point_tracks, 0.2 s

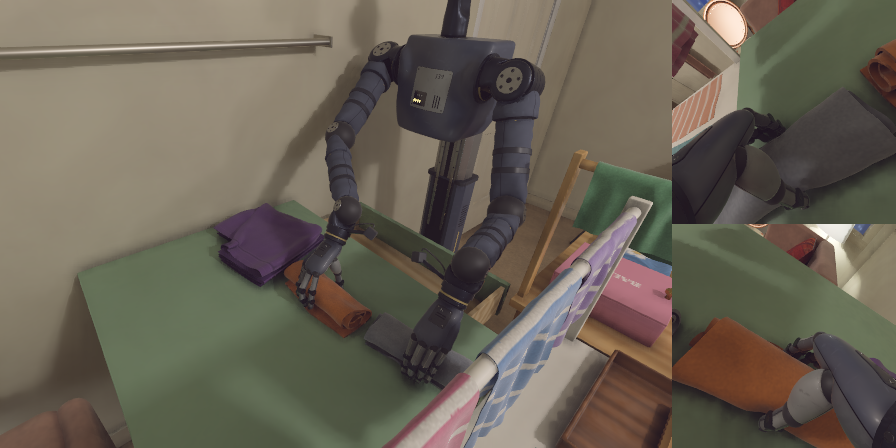R -27 180 893, 7 91 40, -76 31 -57, 88, tips 16 -3 125, 21 99 126, 4 102 125, -13 99 122, -28 100 105. L 178 278 746, -6 82 56, 64 -40 65, 87, tips 15 4 125, 21 -97 126, 4 -99 125, -12 -99 122, -27 -99 105. Base. Camera 1441, 3 -85 -53
0: (320.3, 251.9, 0.846)
1: (340.5, 284.6, 0.924)
2: (307.3, 302.5, 0.862)
3: (0.016, -0.003, 0.125)
4: (0.021, 0.099, 0.126)
5: (0.004, 0.102, 0.125)
6: (-0.013, 0.099, 0.122)
7: (-0.028, 0.100, 0.105)
10: (430.3, 315.3, 0.679)
11: (430.2, 337.8, 0.781)
12: (405.6, 370.2, 0.712)
13: (0.015, 0.004, 0.125)
14: (0.021, -0.097, 0.126)
15: (0.004, -0.099, 0.125)
16: (-0.012, -0.099, 0.122)
17: (-0.027, -0.099, 0.105)
base: (0.000, 0.000, 0.000)

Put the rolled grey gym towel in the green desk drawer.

0: (319.1, 252.6, 0.843)
1: (336.9, 286.8, 0.916)
2: (309.1, 301.8, 0.865)
3: (0.016, 0.011, 0.127)
4: (0.021, 0.093, 0.128)
5: (0.004, 0.098, 0.126)
6: (-0.013, 0.096, 0.122)
7: (-0.028, 0.098, 0.106)
10: (429.6, 316.4, 0.676)
11: (429.2, 339.3, 0.778)
12: (405.3, 370.9, 0.710)
13: (0.015, -0.001, 0.125)
14: (0.021, -0.095, 0.126)
16: (-0.013, -0.094, 0.122)
17: (-0.027, -0.095, 0.107)
